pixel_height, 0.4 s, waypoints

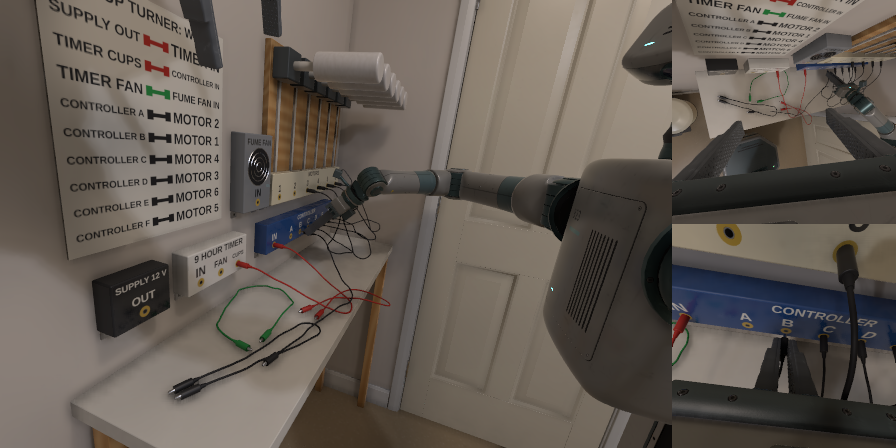R -56 281 959, -66 71 23, 33 0 94, 11. L -123 -111 415, 0 85 52, 29 -50 82, 128. Base. Camera 403, 3 25 97, 99 -10 0

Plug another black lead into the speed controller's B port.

R302228122500500500489 L244037514500500500500 B500500499
